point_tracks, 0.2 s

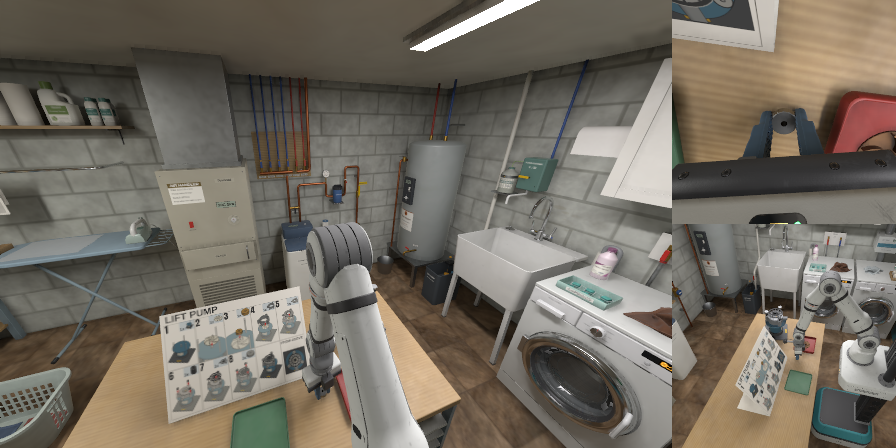R -42 531 712, 0 92 39, 85 -21 48, 24. Base. Camera 780, 0 -92 -39
0: (320.6, 364.9, 0.665)
1: (315.5, 394.2, 0.701)
2: (327.7, 386.3, 0.722)
base: (0.000, 0.000, 0.000)

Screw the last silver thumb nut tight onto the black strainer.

0: (320.6, 360.4, 0.657)
1: (318.8, 388.2, 0.699)
2: (324.4, 384.6, 0.709)
base: (0.000, 0.000, -0.001)
